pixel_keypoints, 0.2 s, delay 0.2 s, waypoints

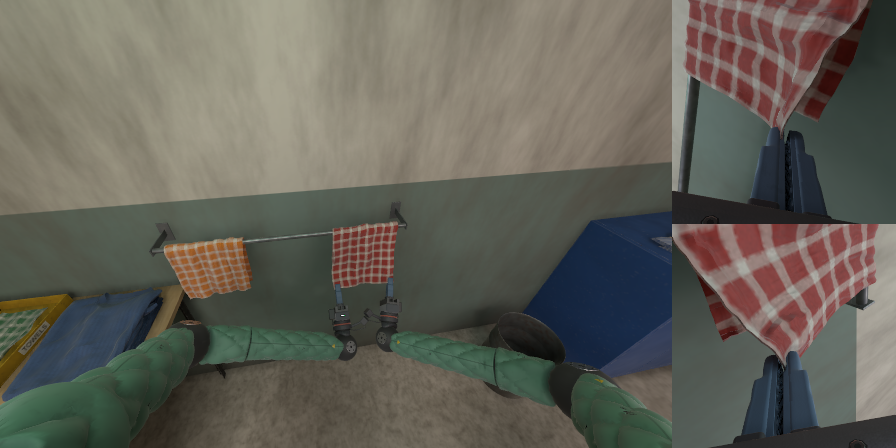R 213 226 957, 12 -91 41, 7 -40 -91, 2. L 7 247 939, -12 -91 39, -7 40 91, 2. Base. Head 8 35. Camera 821, 0 -81 -58

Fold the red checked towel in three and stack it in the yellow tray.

R557646407557596432559593420 L505655404502602419502600430 B500500500
